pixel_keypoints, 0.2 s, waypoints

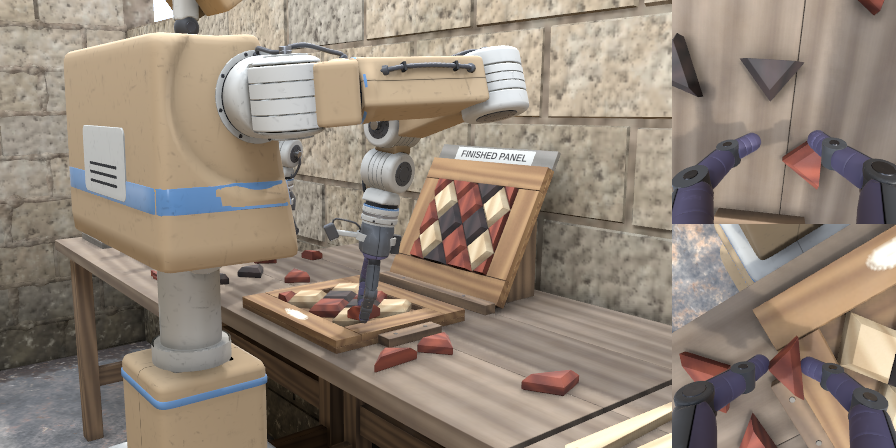R 46 143 1172, -16 98 15, -5 -16 99, 25, tips 0 -21 146, 0 21 147. L -142 63 1617, -11 95 29, 72 -12 68, 40, tips 0 29 146, 0 -28 147. Base. Camera 487, -1 -98 -17

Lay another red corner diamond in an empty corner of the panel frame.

R519520541507622552510616538t500502499i500497499 L438456603436521601427529590t500500500i500500500 B500499500
